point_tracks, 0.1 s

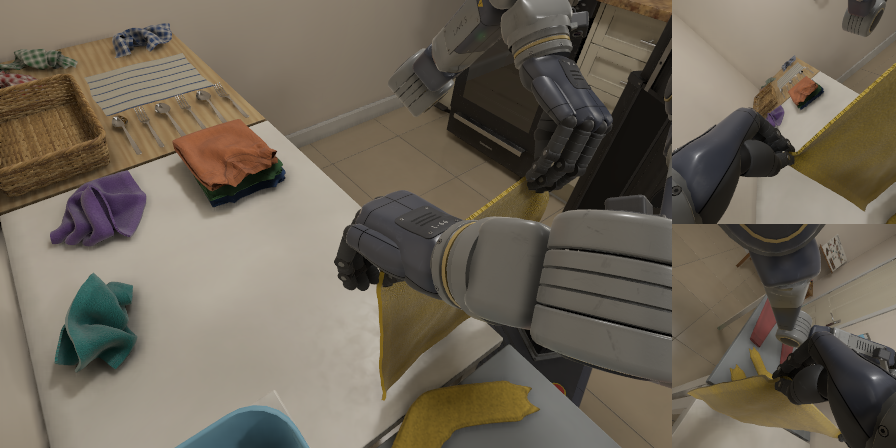R 256 -54 528, -18 86 47, 55 48 -68, 0, tips 13 41 124, 22 50 126, 4 49 126, -13 48 122, -28 49 109. L 49 47 426, -19 52 83, 51 78 -37, 0, tips 15 -42 125, 22 -54 127, 3 -49 125, -12 -47 121, -28 -49 109. Base. Camera 1415, 0 -70 -71
0: (590.8, 77.7, 0.471)
1: (538.6, 175.4, 0.534)
2: (553.1, 182.3, 0.521)
3: (0.013, 0.041, 0.124)
4: (0.022, 0.050, 0.126)
5: (0.004, 0.049, 0.126)
6: (-0.013, 0.048, 0.122)
7: (-0.028, 0.049, 0.109)
10: (430.0, 201.6, 0.326)
11: (390.6, 278.9, 0.423)
12: (379.3, 262.2, 0.430)
13: (0.015, -0.042, 0.125)
14: (0.022, -0.054, 0.127)
15: (0.003, -0.049, 0.125)
16: (-0.012, -0.047, 0.121)
17: (-0.028, -0.049, 0.109)
base: (0.000, 0.000, 0.000)

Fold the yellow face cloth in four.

0: (587.0, 89.5, 0.480)
1: (536.0, 184.1, 0.544)
2: (550.2, 191.0, 0.530)
3: (0.021, 0.085, 0.097)
4: (0.018, 0.024, 0.112)
5: (0.006, 0.034, 0.117)
6: (-0.013, 0.047, 0.121)
10: (423.6, 206.9, 0.336)
11: (387.7, 282.2, 0.432)
12: (376.7, 265.9, 0.440)
13: (0.022, -0.088, 0.096)
14: (0.018, -0.024, 0.112)
15: (0.005, -0.038, 0.118)
